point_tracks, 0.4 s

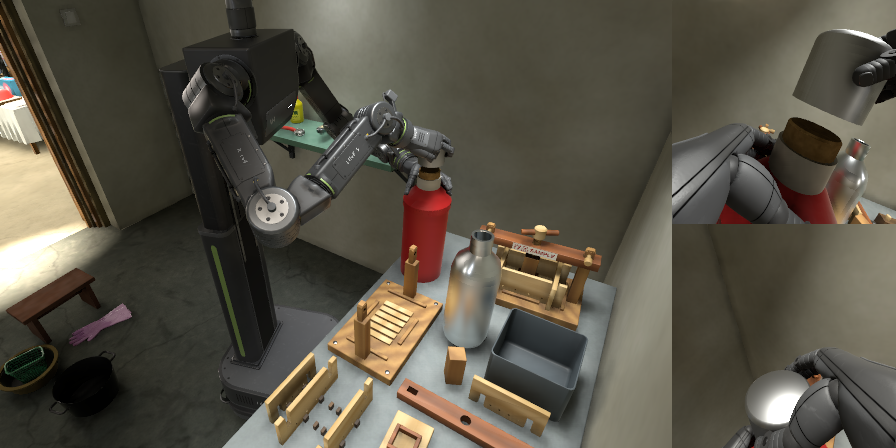R 229 -179 943, 33 16 93, 92 18 -36, 56, tips 12 6 105, 20 74 105, 4 75 105, -8 34 48, -18 35 43. L 236 -86 1010, -4 85 -53, -97 9 21, 81, tips 15 14 102, 18 -89 104, 3 -89 105, -10 -92 101, -28 -89 85. Base. Camera 769, -5 -83 -56
0: (424.8, 128.8, 0.831)
1: (415.0, 146.4, 0.957)
2: (446.9, 150.0, 0.929)
3: (0.012, 0.006, 0.105)
4: (0.020, 0.074, 0.105)
5: (0.004, 0.075, 0.105)
6: (-0.008, 0.034, 0.048)
7: (-0.018, 0.035, 0.043)
10: (423.4, 154.2, 1.073)
11: (407.3, 191.6, 1.020)
12: (447.5, 187.4, 0.999)
13: (0.015, 0.014, 0.102)
14: (0.018, -0.089, 0.104)
15: (0.003, -0.089, 0.105)
16: (-0.010, -0.092, 0.101)
17: (-0.028, -0.089, 0.085)
base: (0.000, 0.000, 0.000)

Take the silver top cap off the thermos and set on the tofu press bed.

0: (425.0, 131.0, 0.817)
1: (419.8, 148.9, 0.939)
2: (445.8, 152.5, 0.915)
3: (0.017, 0.054, 0.088)
4: (0.018, 0.045, 0.100)
5: (0.004, 0.048, 0.098)
10: (422.9, 157.5, 1.078)
11: (407.4, 194.7, 1.024)
12: (445.4, 191.5, 1.005)
13: (-0.006, -0.009, 0.103)
15: (0.003, -0.088, 0.106)
16: (-0.015, -0.069, 0.105)
17: (-0.020, -0.076, 0.090)
